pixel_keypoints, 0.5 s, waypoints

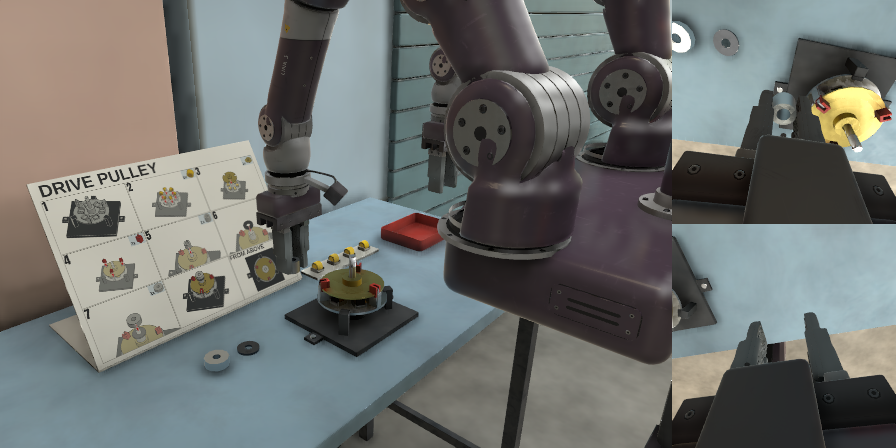R 208 -79 1051, 0 93 37, 68 -27 68, 40. L -71 61 873, 2 93 36, 68 -28 68, 23. Base. Camera 1344, 0 -93 -36

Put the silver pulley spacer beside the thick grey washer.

R610346501597443500613433500 L434543527441638517433644535 B500500501
